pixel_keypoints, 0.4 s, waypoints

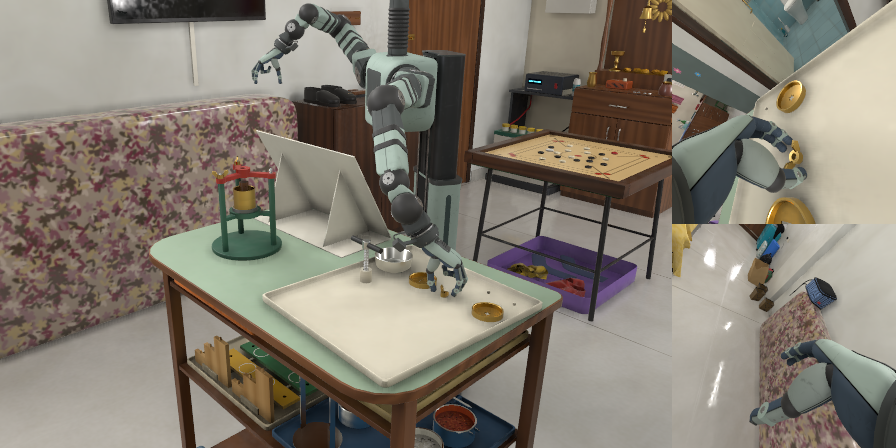R -244 -515 2126, -2 94 35, -100 1 -7, 74, tips 13 -4 105, 20 83 105, 5 83 105, -8 34 55. L 244 146 1331, -1 93 36, -95 -12 29, 33, tips 12 -16 104, 20 -62 105, 5 -62 106, -9 -34 55. Base. Camera 635, 0 -93 -36

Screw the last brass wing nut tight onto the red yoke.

R431234500 L610526502t500500500i500500500m500500500r500500501
